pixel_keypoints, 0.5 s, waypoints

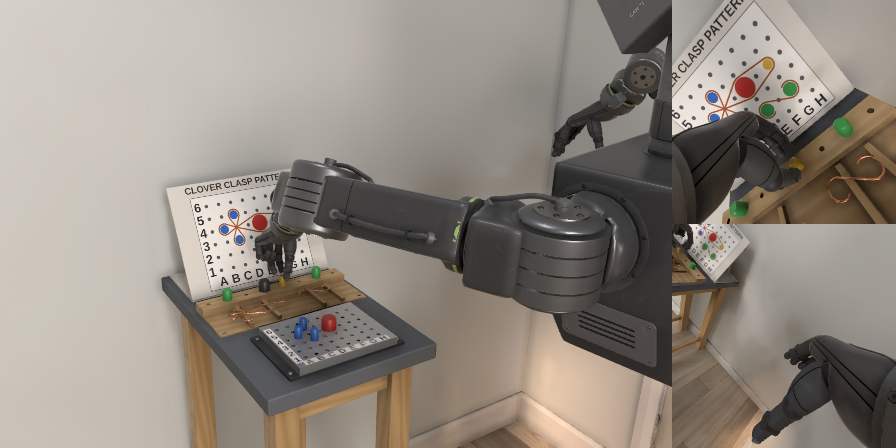R 476 -132 1329, -1 94 35, -67 -27 69, 81, tips 13 -10 103, 18 89 104, 3 90 105, -11 90 102, -24 88 86. L -104 91 1307, 0 93 36, 53 30 -79, 21, tips 13 -22 105, 20 -56 105, 5 -56 105, -8 -34 55, -18 -33 50. Base. Camera 1378, 1 -93 -35

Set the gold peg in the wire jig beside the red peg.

R748307500764406500717391500 L445492504448581511443575498t500489500i500509500m500509501r500500501l500499500 B500500500
